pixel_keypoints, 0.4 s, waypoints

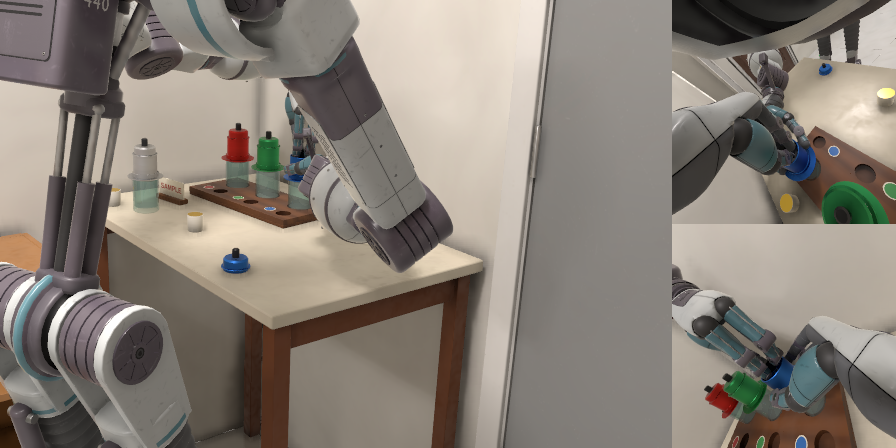R -73 -128 1950, -62 -1 79, 78 -16 61, 30, tips 23 22 153, 22 89 154, 9 55 80. L -79 -170 1944, -3 95 30, -34 -29 89, 0, tips 22 -47 153, 34 -64 154, 9 -70 154. Base. Camera 581, 4 -95 -30

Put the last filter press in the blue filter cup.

R499413501460417503473414498t499514498i501486497m500500500 L465309501463386501466389500t502486495i498506498m499507497 B500500500
